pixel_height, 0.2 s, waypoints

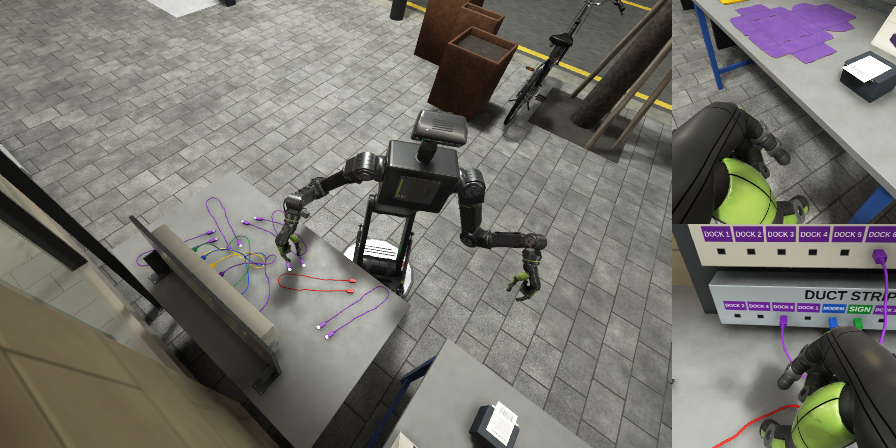R -90 1131 610, 37 80 -48, -79 0 -62, 18, tips 15 24 124, 15 70 125, 6 44 74, -10 40 66, -21 39 60. L 808 1132 476, -50 80 -32, -55 -1 83, 18, tips 15 -23 124, 15 -70 125, 6 -43 74, -10 -41 66, -22 -39 60. Base. Camera 1310, 6 82 57, 100 -8 0

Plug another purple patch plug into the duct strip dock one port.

R290252152500512500501t500500500i500500500m500500500l500500500 L514293178500500500501t500500500i500500500m500500500r500500500l501500499 B500500500
